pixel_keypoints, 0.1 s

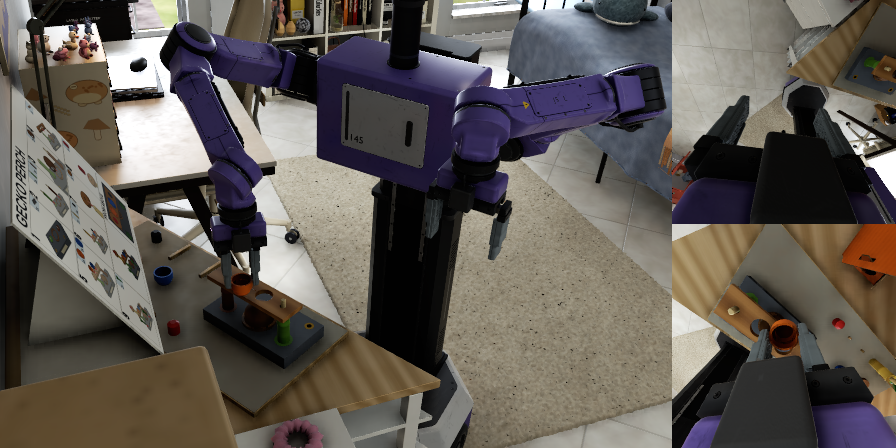R -176 101 1330, -1 90 44, -97 10 -23, 40. L 199 22 1118, -2 81 58, -86 -31 41, 94. Base. Camera 1006, 3 -83 -56

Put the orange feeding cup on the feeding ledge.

R421491505438574505409580506 L635423500 B500500500
